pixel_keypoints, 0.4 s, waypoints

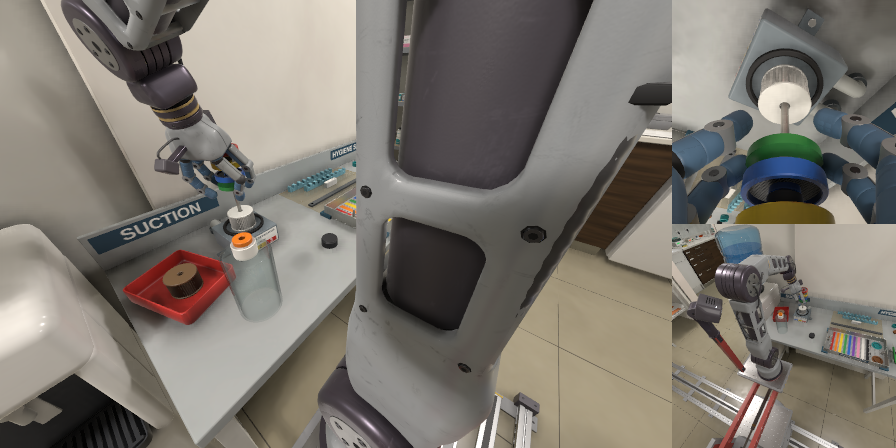R -223 -76 465, 6 57 82, -99 -8 13, 42, tips 18 -29 147, 18 29 147, -18 33 147, -18 -33 147. Base. Camera 358, 0 -82 -57

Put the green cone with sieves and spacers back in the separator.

R362380521409454516380451517t500500500i500501500m500460484r500541484
